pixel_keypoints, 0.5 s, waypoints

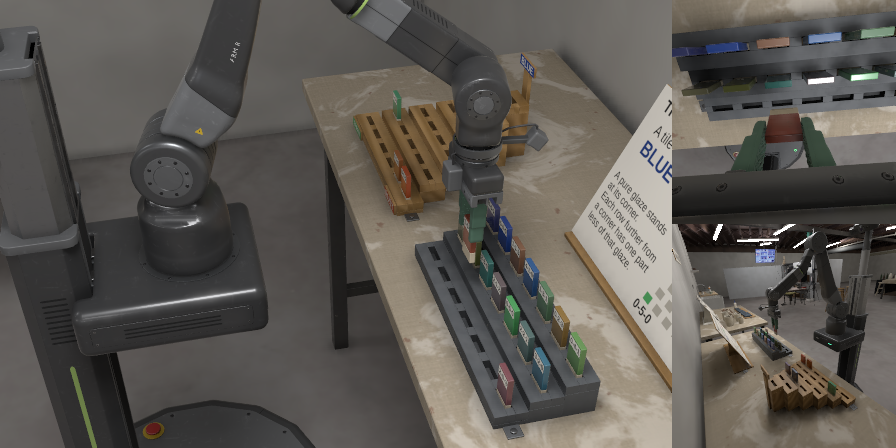R 203 2 1365, 3 81 59, 20 57 -79, 35. Base. Camera 1802, -3 -80 -59

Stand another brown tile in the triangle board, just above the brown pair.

R610294610605384595609393616 B500500500
